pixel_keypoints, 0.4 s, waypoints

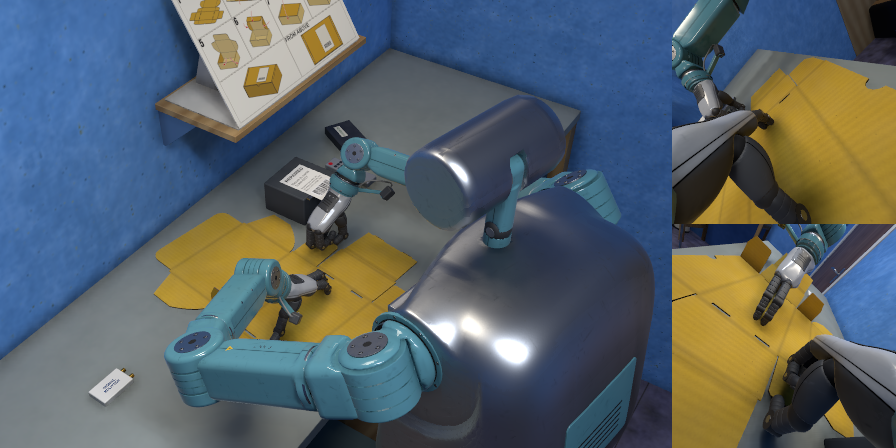R -21 56 1899, -1 76 65, -77 41 -49, 3, tips 16 20 107, 20 33 76, 6 43 74. L -70 188 1761, -3 74 67, -58 53 -61, 96, tips 15 37 106, 21 -131 106, 5 -133 105. Base. Camera 2138, -1 -76 -65

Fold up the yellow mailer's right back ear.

R503448495485520480479520480t500501499i499500500m500500500 L466583507446674502481625505t501499501i501501501m499507507 B500500500
